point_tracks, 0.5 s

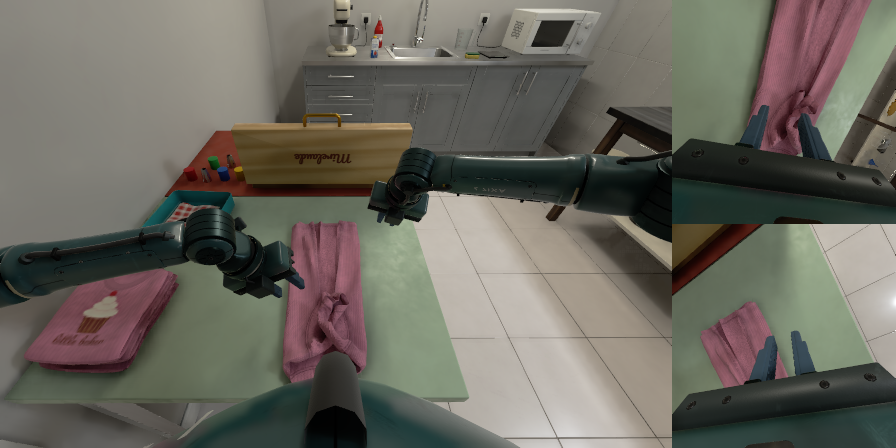R 122 -12 623, -4 36 93, 96 26 -5, 20. L -95 125 515, 36 52 78, 91 -38 -17, 40. Base. Head 0 43. Camera 1348, 0 -73 -68
0: (399.7, 195.2, 0.511)
1: (377.7, 215.8, 0.624)
2: (394.1, 220.3, 0.622)
10: (250.0, 261.8, 0.421)
11: (300.7, 280.8, 0.510)
12: (274.0, 291.0, 0.520)
base: (0.000, 0.000, 0.000)
head: (-0.001, 0.752)

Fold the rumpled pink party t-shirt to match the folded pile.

0: (399.7, 195.1, 0.511)
1: (377.6, 215.8, 0.624)
2: (394.1, 220.2, 0.622)
10: (257.5, 267.5, 0.435)
11: (309.6, 284.4, 0.517)
12: (285.9, 294.8, 0.531)
